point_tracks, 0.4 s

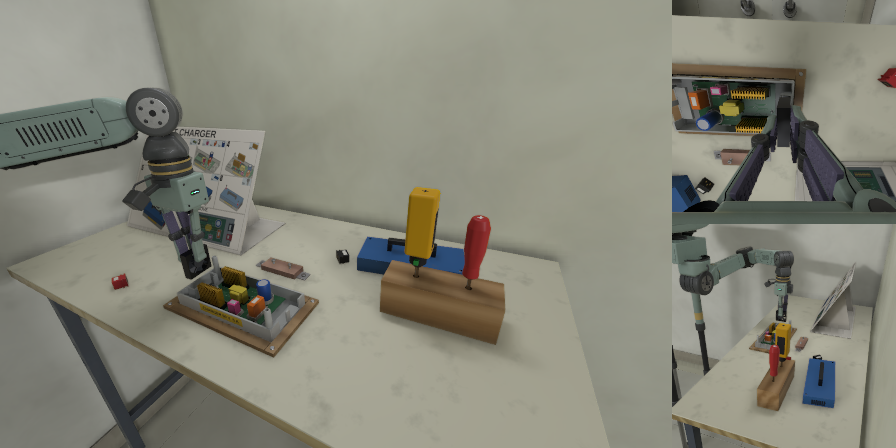R -268 50 565, 3 91 42, -91 -15 39, 14. Base. Camera 1182, -3 -90 -43
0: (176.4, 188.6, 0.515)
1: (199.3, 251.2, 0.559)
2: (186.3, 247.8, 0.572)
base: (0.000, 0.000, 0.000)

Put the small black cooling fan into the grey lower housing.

0: (179.3, 193.8, 0.524)
1: (198.8, 254.0, 0.571)
2: (191.5, 251.8, 0.580)
